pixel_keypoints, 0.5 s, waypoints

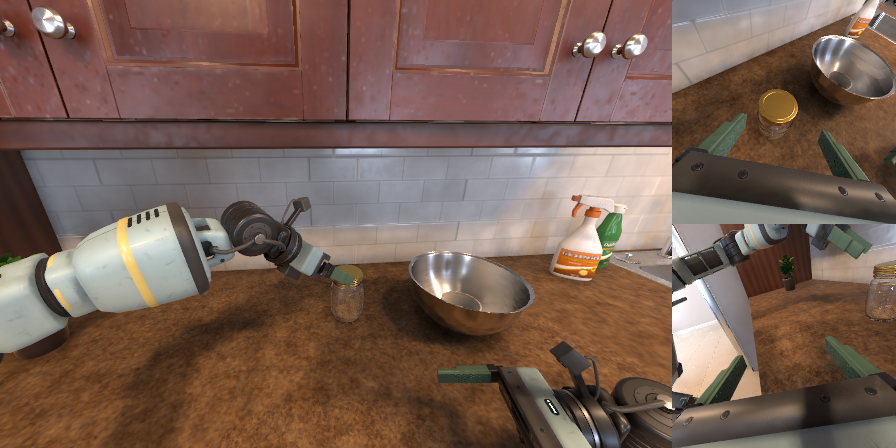R 162 258 320, -97 14 21, 15 -35 93, 110. L -14 96 514, 57 43 69, 66 25 -71, 100. Camera 1346, 0 -94 -34

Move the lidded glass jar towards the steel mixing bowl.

R724791500639873501607721501 L451534492511582492475549494
